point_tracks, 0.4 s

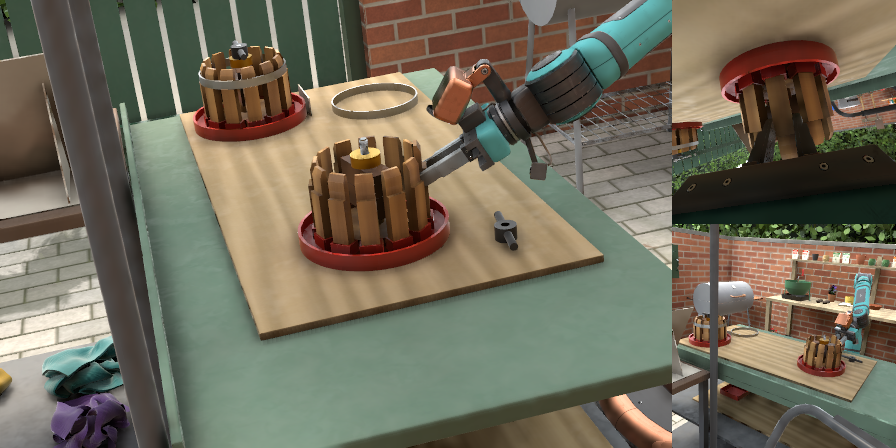R 133 -76 1564, -81 51 29, -5 43 -90, 25. Base. Camera 711, -12 -90 -42
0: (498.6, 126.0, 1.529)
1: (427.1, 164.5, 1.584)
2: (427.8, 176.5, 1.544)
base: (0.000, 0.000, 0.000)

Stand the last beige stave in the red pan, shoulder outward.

0: (499.0, 133.7, 1.534)
1: (427.8, 175.0, 1.578)
2: (428.2, 180.4, 1.560)
